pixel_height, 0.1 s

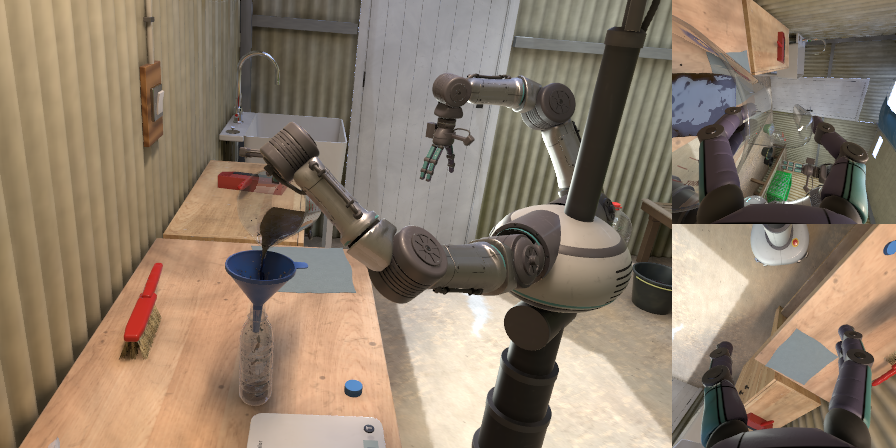R 244 327 1128, 0 100 0, -68 0 -73, 83, tips 0 -50 96, 8 49 97, -8 49 97. L -68 258 896, -12 33 94, 9 -94 34, 41, tips 0 26 96, 8 -27 97, -8 -26 97. Camera 676, 3 38 92, 100 -8 0

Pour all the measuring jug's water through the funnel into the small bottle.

R438171348 L282158419502500499486t500471489i500527492m500526492
